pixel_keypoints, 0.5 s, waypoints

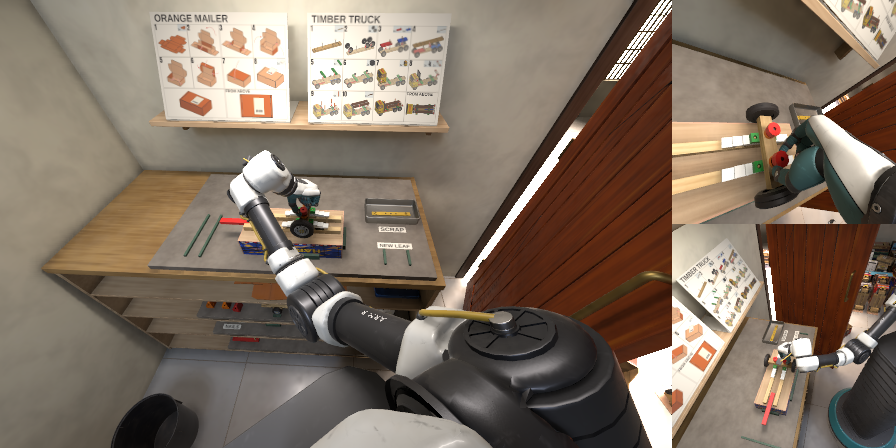R -99 -43 738, -1 70 72, 65 -54 53, 10, tips 14 29 124, 16 63 125, 7 44 64, -9 40 58, -21 40 52. Base. Head -33 46. Camera 689, 0 -69 -72

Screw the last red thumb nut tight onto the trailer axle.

R462428499463483493470472505t500496500i500505500m500500502r500500502l500500502 B500500500
